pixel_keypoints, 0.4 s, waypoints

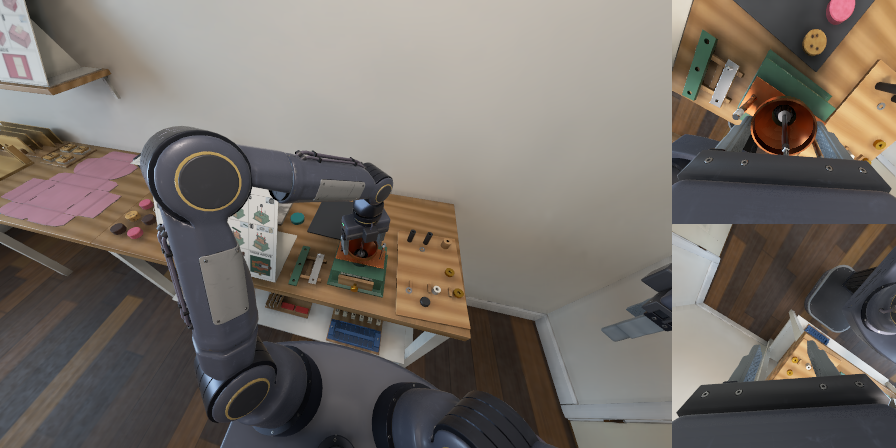R 471 157 361, 0 65 76, -90 33 -28, 66. L 74 62 633, 0 65 76, 96 -20 17, 87. Base. Camera 657, 0 -65 -76

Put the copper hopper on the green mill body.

R875597498803626499775662500 L529489501545524502505539499 B500500500
